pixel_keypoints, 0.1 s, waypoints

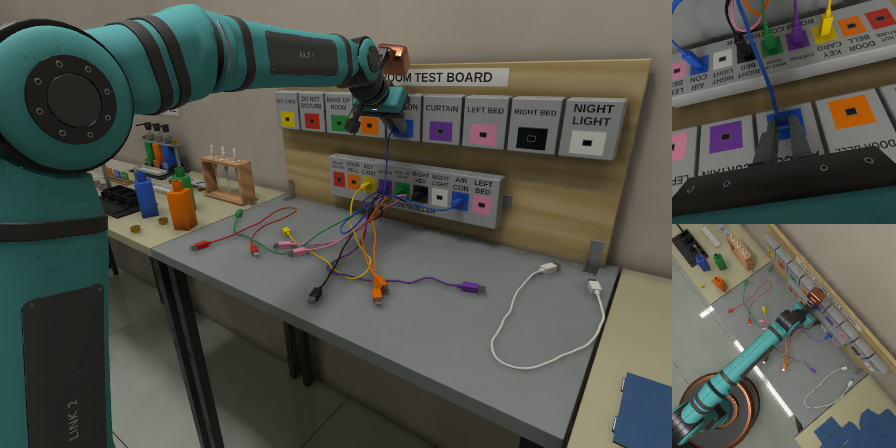R 143 -227 960, 49 35 80, -79 -20 58, 16. Camera 446, -5 -92 -39

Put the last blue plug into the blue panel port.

R541306506566353510558351501
